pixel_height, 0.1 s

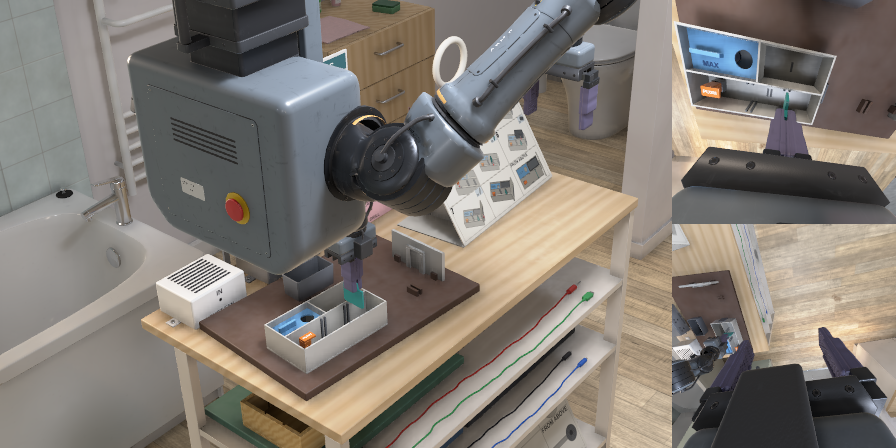R 328 674 1509, 0 100 0, 74 0 -67, 94. L -28 1067 1625, 0 100 0, 74 0 68, 3. Base. Camera 1203, -3 50 87, 100 6 0

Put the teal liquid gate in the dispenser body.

R557112529 L352283135500500500497 B500500500
